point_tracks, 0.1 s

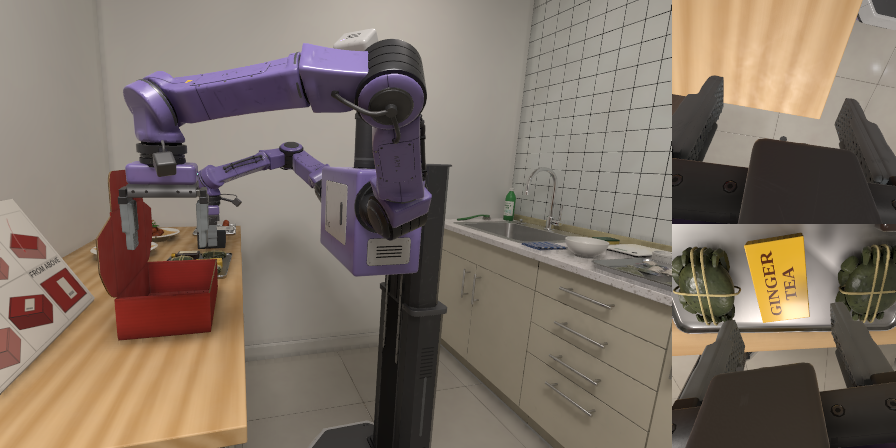R -428 55 1210, -3 98 18, -37 -18 91, 73. L -273 25 572, -6 96 26, 96 -2 28, 94. Base. Camera 379, 3 -98 -18
0: (209.6, 204.5, 1.188)
1: (211.6, 242.2, 1.168)
2: (210.1, 236.3, 1.252)
10: (162.3, 164.0, 0.541)
11: (204.8, 237.1, 0.588)
12: (128.2, 239.4, 0.556)
base: (0.000, 0.000, 0.000)

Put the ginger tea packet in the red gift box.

0: (208.5, 207.9, 1.188)
1: (210.3, 245.4, 1.170)
2: (209.3, 239.6, 1.249)
10: (162.4, 163.9, 0.541)
11: (204.9, 237.1, 0.588)
12: (128.3, 239.4, 0.556)
